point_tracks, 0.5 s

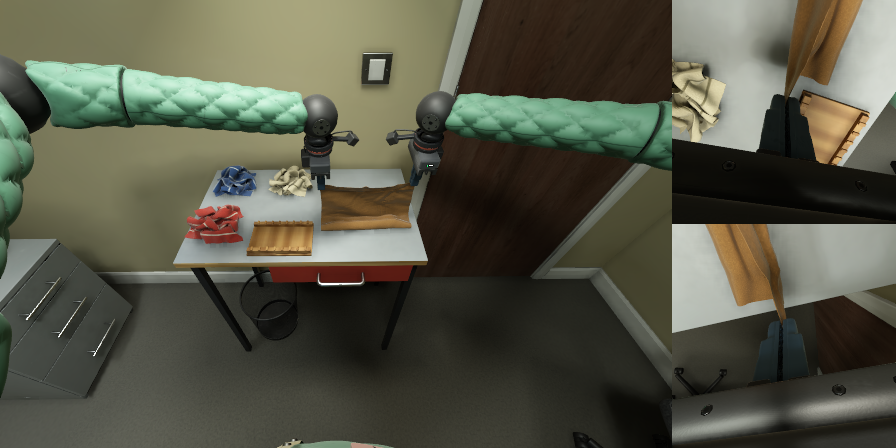R 221 -123 777, 0 58 81, -6 -81 58, 1. L -41 -110 765, -1 59 81, 7 81 -58, 2. Base. Head 0 46. Camera 1417, 0 -69 -73
0: (424.7, 144.8, 0.680)
1: (414.2, 182.2, 0.771)
2: (412.4, 176.7, 0.783)
10: (318.3, 148.5, 0.668)
11: (320.3, 186.2, 0.759)
12: (320.0, 180.5, 0.772)
base: (0.000, 0.000, 0.000)
head: (-0.001, 0.800)

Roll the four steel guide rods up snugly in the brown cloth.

0: (426.6, 146.0, 0.666)
1: (415.3, 182.7, 0.761)
2: (413.7, 177.3, 0.772)
10: (318.2, 149.9, 0.654)
11: (320.1, 186.6, 0.748)
12: (319.8, 181.1, 0.759)
